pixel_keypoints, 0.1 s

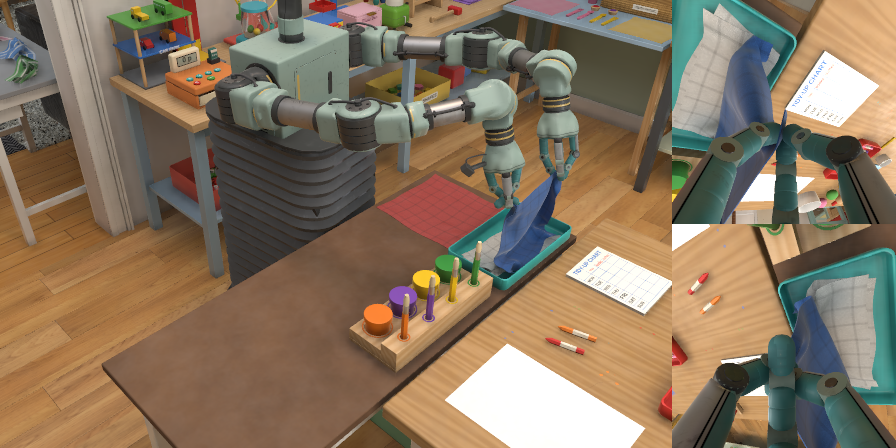R 379 -40 1437, 22 90 38, 12 -41 90, 16, tips 0 5 139, -16 0 132, 23 -15 127. L 526 -119 1536, 16 94 31, 97 -21 15, 0, tips 0 7 147, 8 -5 149, -6 -1 148. Base. Camera 1009, -1 -81 -59

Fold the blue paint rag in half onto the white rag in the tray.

R660399509665480510663469513t500506496i503493500m498503504 L715352509721425512708428511t500484491i477513485m522510485
